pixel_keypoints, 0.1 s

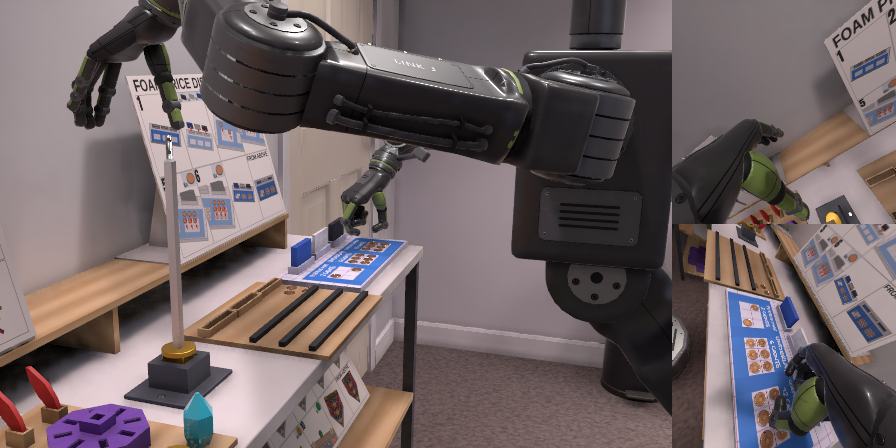R 62 25 1472, 4 98 19, -85 14 -50, 17, tips 17 24 106, 17 69 107, 7 43 73, -10 40 65, -22 40 57. L -252 -132 884, 0 98 22, 95 7 -30, 96, tips 15 12 123, 21 -106 124, 4 -106 125, -13 -107 122, -28 -104 102. Base. Camera 395, 1 -97 -22

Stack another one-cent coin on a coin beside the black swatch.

R516434468530519469513525463t500501500i500500500m500500501r500500501l500500501 L294194500340344500261340500 B500500500
